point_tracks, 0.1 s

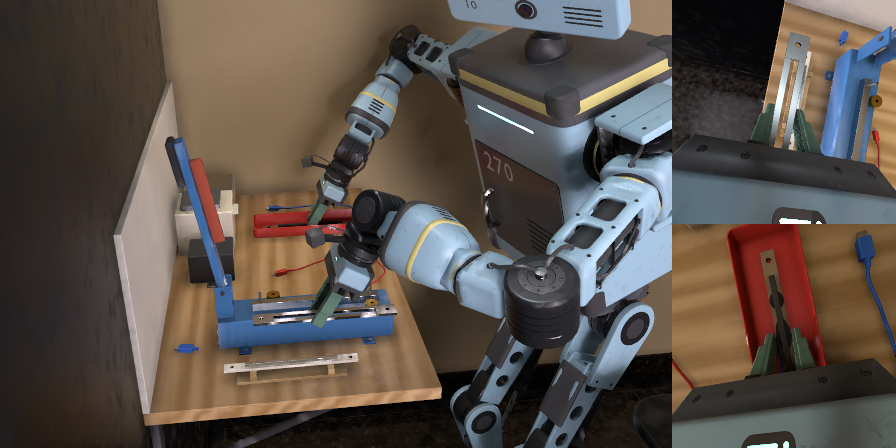R -60 -9 1835, -47 82 33, -11 -43 90, 23. L -30 152 1207, -49 81 32, -12 -43 90, 27. Base. Camera 811, -1 -90 -44
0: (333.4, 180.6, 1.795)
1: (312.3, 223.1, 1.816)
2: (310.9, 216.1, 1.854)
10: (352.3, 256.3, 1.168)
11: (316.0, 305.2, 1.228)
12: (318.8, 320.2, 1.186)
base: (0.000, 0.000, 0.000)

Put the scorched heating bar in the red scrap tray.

0: (333.4, 180.7, 1.795)
1: (312.5, 224.2, 1.811)
2: (310.7, 215.2, 1.859)
10: (352.5, 256.2, 1.168)
11: (316.9, 309.3, 1.216)
12: (318.0, 315.8, 1.198)
